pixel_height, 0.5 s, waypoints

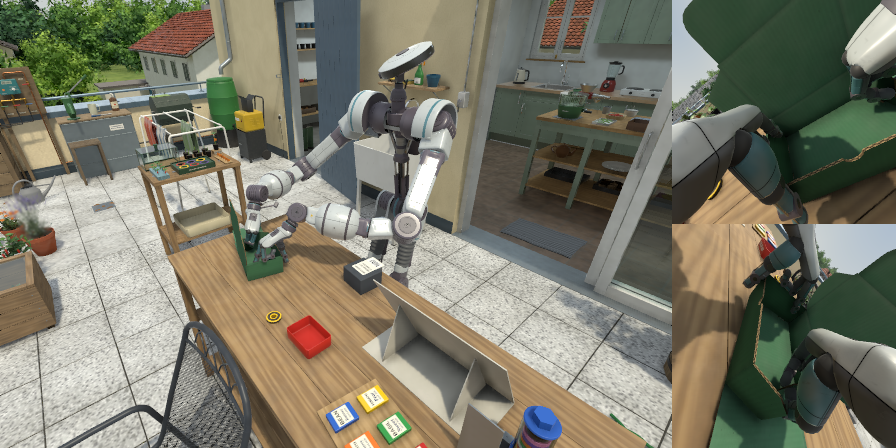R -427 902 1415, -26 96 -5, 2 -5 -100, 0, tips 16 44 133, 29 61 135, 9 56 78. L -300 879 1238, -9 99 -10, 86 13 49, 83, tips 22 13 152, 27 -129 154, 9 -52 86. Base. Camera 934, -1 49 87, 100 2 0

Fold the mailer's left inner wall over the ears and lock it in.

R249245027501500499500t511517492i503487490m500499501 L270269017504498494487t500493503i495503501m500498499 B500500500
